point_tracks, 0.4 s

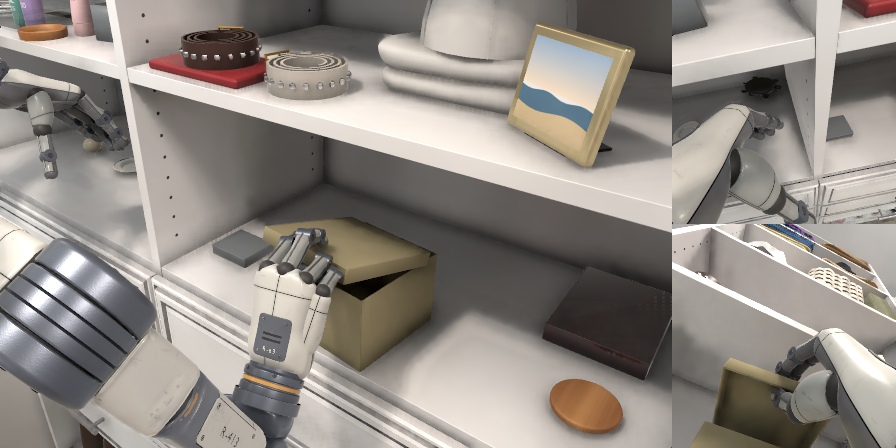R -25 26 631, 39 -55 73, -5 -81 -59, 1, tips 15 39 123, 23 55 125, 6 55 124, -11 43 56, -22 42 51. L -343 -96 800, 42 88 24, -49 44 -75, 96, tips 15 12 123, 21 -106 124, 4 -106 125, -13 -107 122, -28 -104 102. Camera 481, 0 -88 -48
0: (257.8, 322.3, 0.543)
1: (312.7, 254.8, 0.637)
2: (311.3, 239.8, 0.625)
3: (0.015, 0.039, 0.123)
4: (0.023, 0.055, 0.125)
5: (0.006, 0.055, 0.124)
6: (-0.011, 0.043, 0.056)
7: (-0.022, 0.042, 0.051)
10: (38.9, 71.8, 0.771)
11: (49.8, 168.9, 0.756)
12: (118.6, 139.4, 0.843)
13: (0.015, 0.012, 0.123)
14: (0.021, -0.106, 0.124)
15: (0.004, -0.106, 0.125)
16: (-0.013, -0.107, 0.122)
17: (-0.028, -0.104, 0.102)

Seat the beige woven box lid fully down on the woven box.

0: (256.1, 322.6, 0.541)
1: (313.0, 279.7, 0.653)
2: (309.3, 223.0, 0.612)
3: (0.015, 0.004, 0.124)
4: (0.023, 0.084, 0.126)
5: (0.006, 0.084, 0.125)
6: (-0.010, 0.041, 0.061)
7: (-0.021, 0.040, 0.055)
10: (38.8, 71.8, 0.771)
11: (49.7, 168.9, 0.756)
12: (118.5, 139.4, 0.843)
